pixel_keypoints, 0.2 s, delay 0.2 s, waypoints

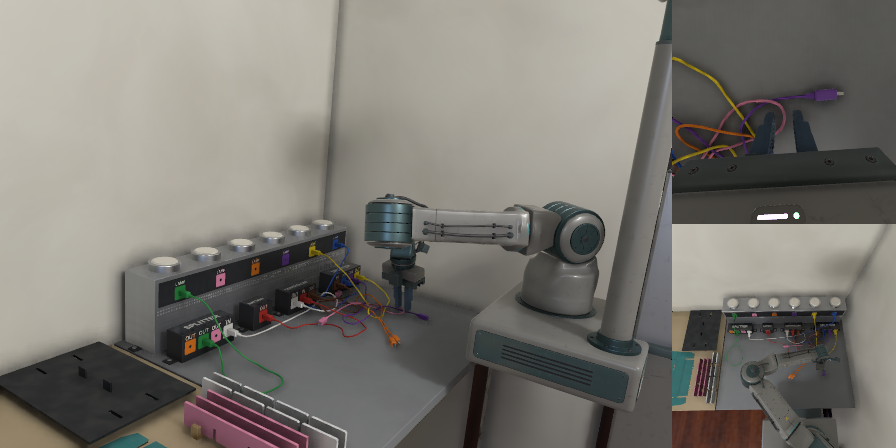R 185 223 1545, 4 93 36, 74 21 -64, 21. Camera 573, 8 -97 -22

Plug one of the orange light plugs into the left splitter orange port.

R566567502560622502572629502
